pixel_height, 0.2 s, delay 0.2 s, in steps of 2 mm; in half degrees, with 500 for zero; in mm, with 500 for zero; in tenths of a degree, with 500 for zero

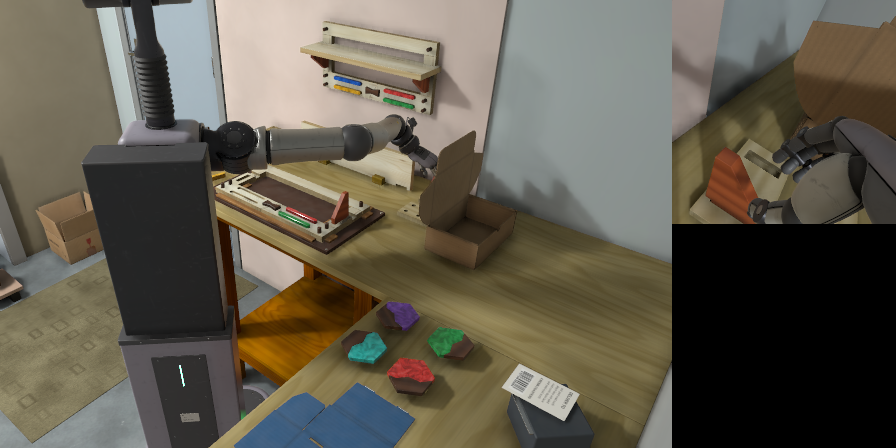R 300 751 1499, 26 91 31, 76 0 -65, 35, tips 12 16 104, 18 64 106, 4 63 105, -10 64 103. Base. Camera 1728, 0 53 85, 100 -1 0

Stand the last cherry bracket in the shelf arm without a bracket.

R433182471500500500487t500506500i500491500m500492500r500491500 B500500500
